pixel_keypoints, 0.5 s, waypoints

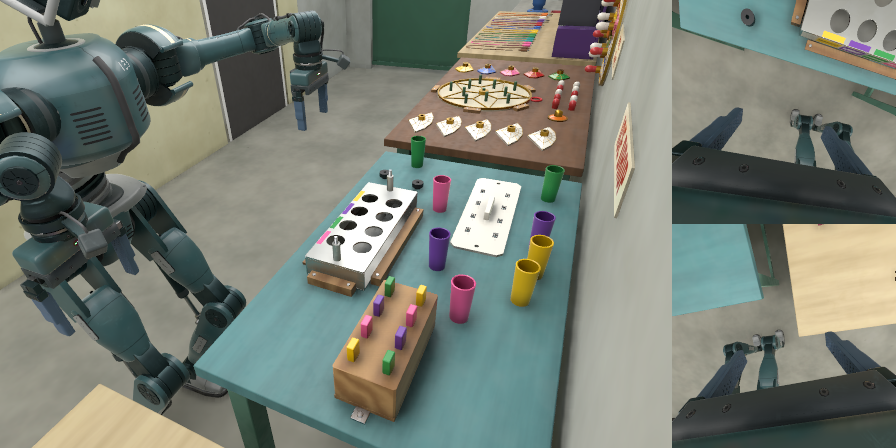R -333 99 638, 7 78 62, -40 59 -70, 110. L -57 -269 1133, 6 82 57, -40 54 -74, 110. Base. Camera 627, -5 -82 -57

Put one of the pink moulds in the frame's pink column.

R239499502304561498233654488 L472265500
